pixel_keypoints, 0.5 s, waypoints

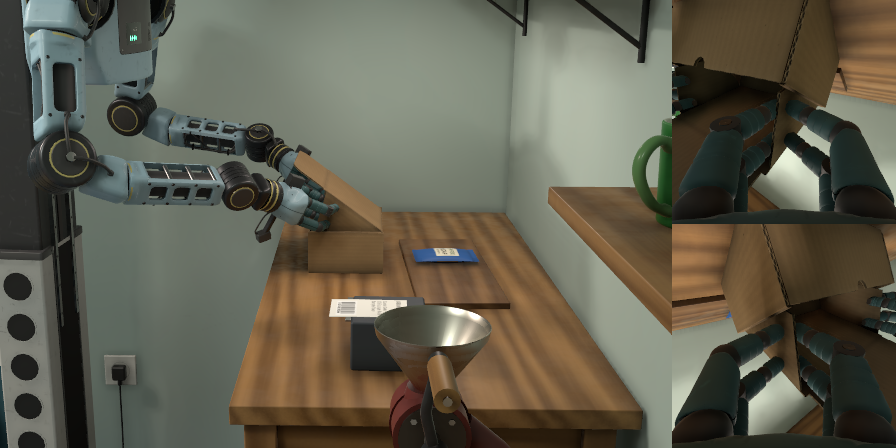R -18 -20 1725, 72 21 66, -50 -49 71, 5, tips 18 -7 130, 19 14 133, -19 15 132, -19 -7 130. L -12 -69 1920, 73 52 -45, 50 5 86, 0, tips 19 9 130, 19 -7 132, -19 -9 131, -19 8 130. Base. Camera 524, 0 -97 -25

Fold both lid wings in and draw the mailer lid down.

R422431473482480461450448495t500456501i500537498m500535500r500456501 L455410499496451500491450500t500500501i500505498m500502499r500498500 B500500500
